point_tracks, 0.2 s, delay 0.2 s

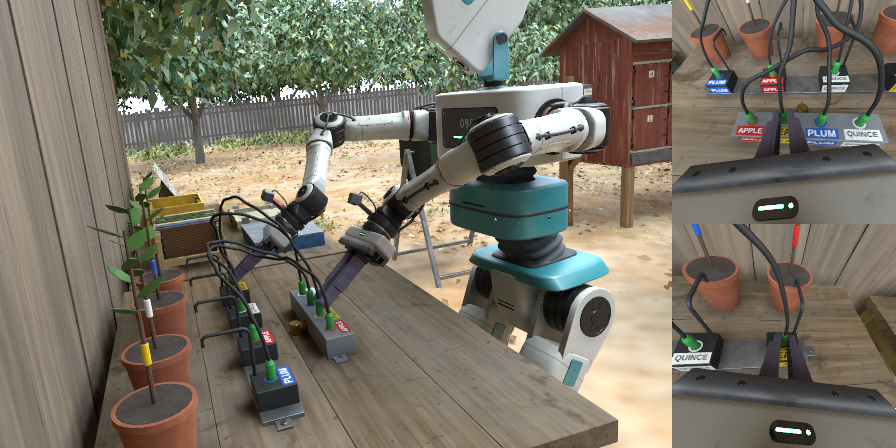R -241 125 1304, -71 70 6, -14 -22 97, 12. L -26 150 1089, -62 76 -20, -47 -16 87, 13. Base. Camera 1266, -9 -97 -23
0: (269.6, 239.9, 1.297)
1: (234.1, 277.2, 1.289)
2: (234.7, 273.0, 1.320)
10: (359.1, 252.2, 1.113)
11: (318.5, 295.9, 1.104)
12: (325.8, 300.6, 1.075)
base: (0.000, 0.000, 0.000)

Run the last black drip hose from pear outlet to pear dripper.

0: (270.2, 250.3, 1.304)
1: (237.7, 288.7, 1.305)
2: (238.0, 285.8, 1.324)
10: (358.6, 261.7, 1.115)
11: (322.7, 309.0, 1.103)
12: (327.2, 311.9, 1.086)
